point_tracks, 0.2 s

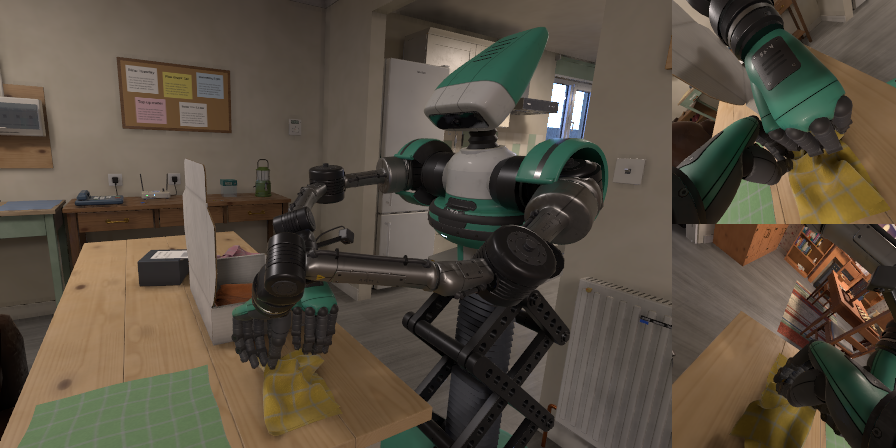R -28 210 646, -3 98 19, 41 19 -89, 0, tips 13 43 124, 22 52 126, 3 51 125, -12 51 122, -28 53 110. L -105 217 603, -3 98 22, 47 21 -86, 0, tips 14 -40 124, 21 -51 126, 4 -51 125, -13 -47 122, -28 -49 109. Base. Camera 1205, 3 -98 -21
0: (320.7, 277.9, 0.623)
1: (316.8, 340.8, 0.655)
2: (321.0, 346.3, 0.637)
3: (0.013, 0.043, 0.124)
4: (0.022, 0.052, 0.126)
5: (0.003, 0.051, 0.125)
6: (-0.012, 0.051, 0.122)
7: (-0.028, 0.053, 0.110)
10: (269.9, 287.6, 0.577)
11: (272.6, 359.9, 0.594)
12: (268.6, 353.6, 0.612)
13: (0.014, -0.040, 0.124)
14: (0.021, -0.051, 0.126)
15: (0.004, -0.051, 0.125)
16: (-0.013, -0.047, 0.122)
17: (-0.028, -0.049, 0.109)
base: (0.000, 0.000, 0.000)

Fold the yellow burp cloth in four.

0: (319.2, 275.0, 0.626)
1: (314.4, 335.5, 0.666)
2: (320.4, 345.5, 0.632)
3: (0.012, 0.026, 0.125)
4: (0.022, 0.063, 0.126)
5: (0.003, 0.063, 0.126)
6: (-0.012, 0.063, 0.122)
7: (-0.028, 0.070, 0.110)
10: (270.3, 293.8, 0.579)
11: (273.0, 365.7, 0.597)
12: (269.0, 359.2, 0.614)
13: (0.020, -0.076, 0.104)
14: (0.019, -0.029, 0.115)
15: (0.005, -0.041, 0.119)
